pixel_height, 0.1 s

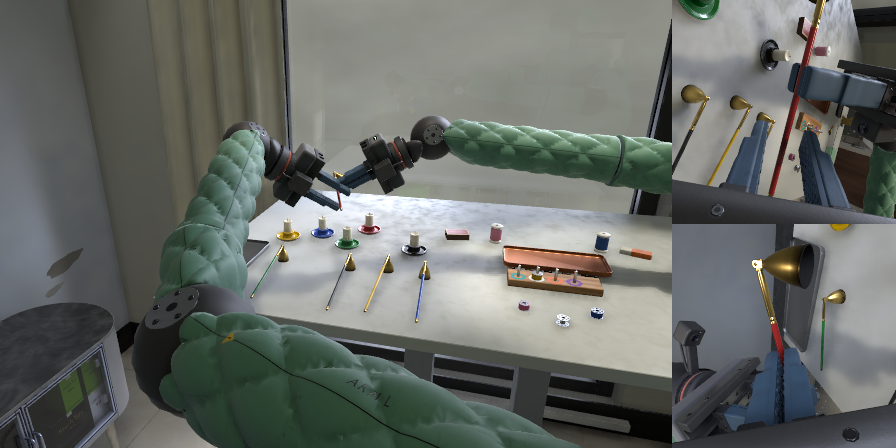R 7 280 955, -89 46 -1, 45 88 17, 3. L 2 291 906, 80 55 23, 58 -81 -7, 28. Camera 457, 0 36 93, 100 1 0

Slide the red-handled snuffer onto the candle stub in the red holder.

R340184177500500500497 L338197165500500500472
